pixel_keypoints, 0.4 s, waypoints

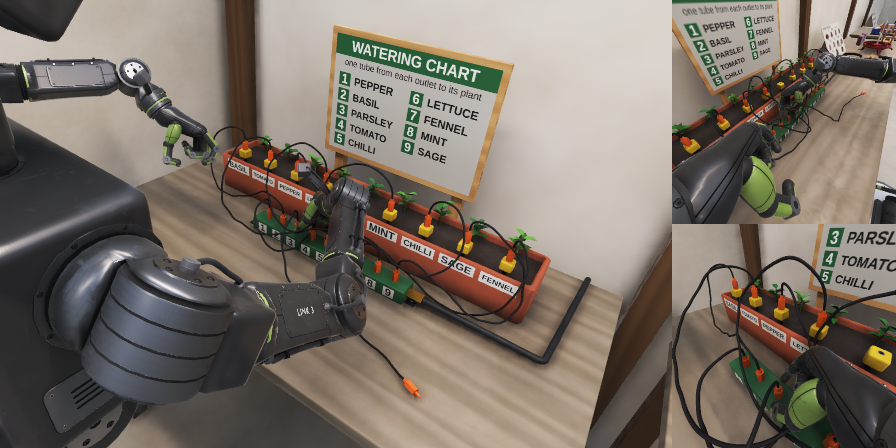R -84 0 1077, -61 60 52, 19 -52 83, 18, tips 15 24 124, 15 71 125, 6 43 70, -10 41 62, -22 40 56. L -316 -123 994, 6 100 5, -93 7 -36, 26, tips 16 -18 107, 16 -75 108, 6 -44 74, -10 -40 66, -21 -39 60. Base. Camera 664, 8 -83 -56

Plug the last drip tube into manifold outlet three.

R503421477470479473475465482t500490500i500502500m500500503r500500502l500500502 L352333500t500500500i501500500m500500499r500500500l500500500
